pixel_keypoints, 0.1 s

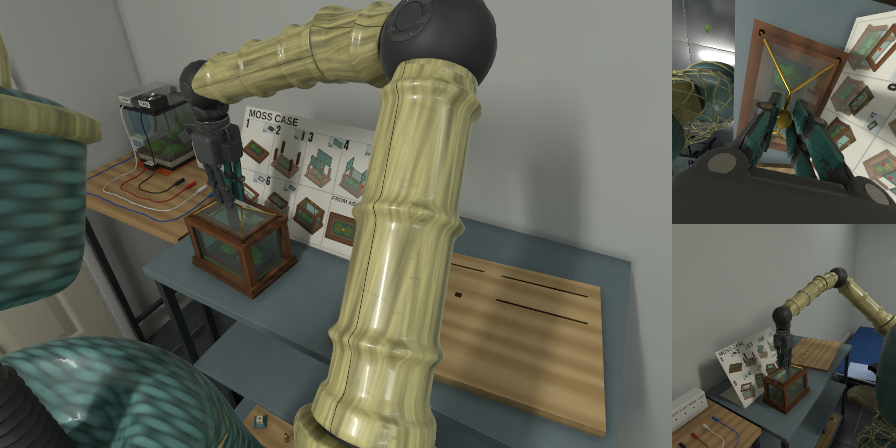R -227 -65 905, 4 81 59, 60 -49 63, 18. Camera 660, -5 -81 -59

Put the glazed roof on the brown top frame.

R382378502390458508397451496
